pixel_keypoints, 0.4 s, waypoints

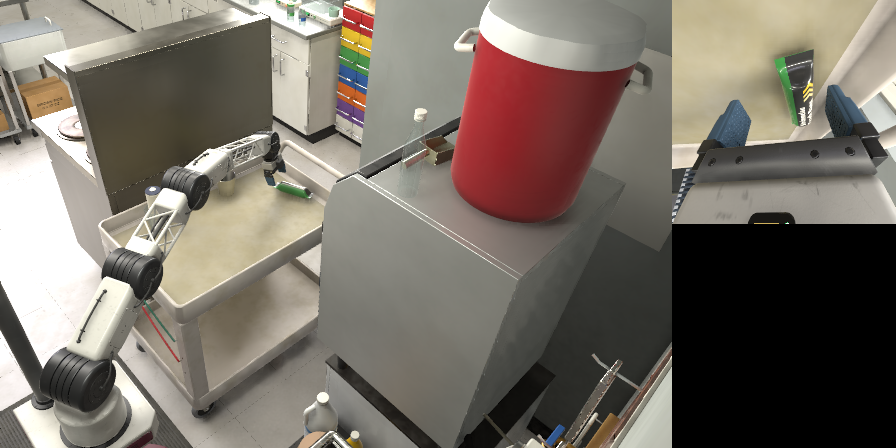R -273 -219 2537, 17 75 64, 40 -64 66, 94. Camera 2343, 6 -76 -65

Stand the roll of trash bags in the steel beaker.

R440401510441443513450425507
